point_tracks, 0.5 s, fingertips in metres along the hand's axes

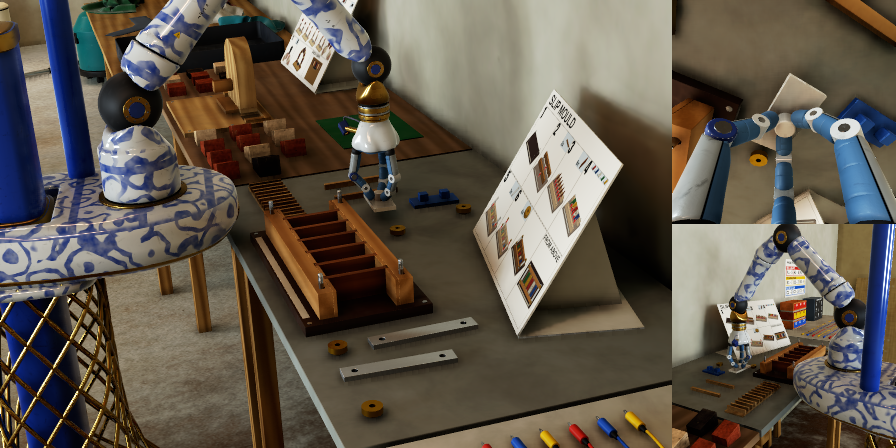R 83 -62 2101, 7 93 37, 98 -13 16, 16, tips 0 -15 146, 14 8 146, -14 8 146. Base. Camera 1638, -7 -93 -37
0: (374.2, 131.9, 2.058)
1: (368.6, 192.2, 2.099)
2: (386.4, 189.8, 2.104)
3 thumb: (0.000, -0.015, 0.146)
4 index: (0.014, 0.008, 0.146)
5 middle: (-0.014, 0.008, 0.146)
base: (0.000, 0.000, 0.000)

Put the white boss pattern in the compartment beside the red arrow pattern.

0: (362.9, 114.0, 1.955)
1: (360.8, 176.5, 2.001)
2: (372.0, 176.6, 1.996)
3 thumb: (0.000, -0.003, 0.140)
4 index: (0.000, 0.000, 0.138)
5 middle: (0.002, -0.001, 0.137)
